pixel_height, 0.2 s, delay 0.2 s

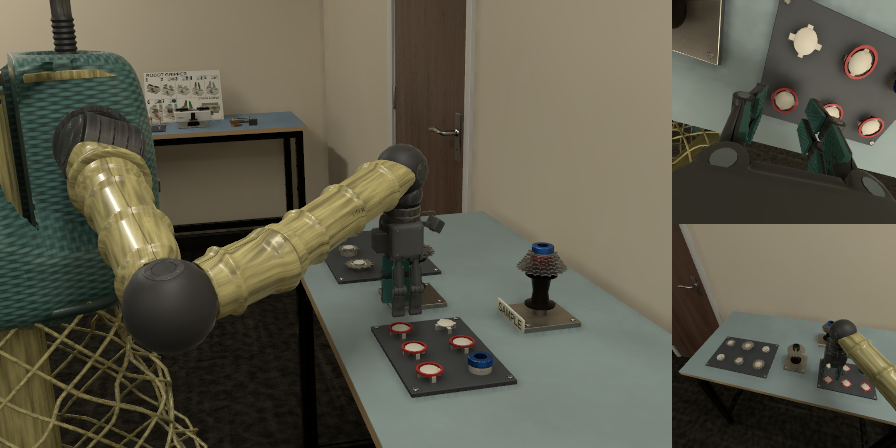R 100 490 1190, -1 100 2, 22 2 -97, 51. Base. Camera 564, -1 28 96, 100 3 0

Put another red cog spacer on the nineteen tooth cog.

R400307058499500500500 B500500500
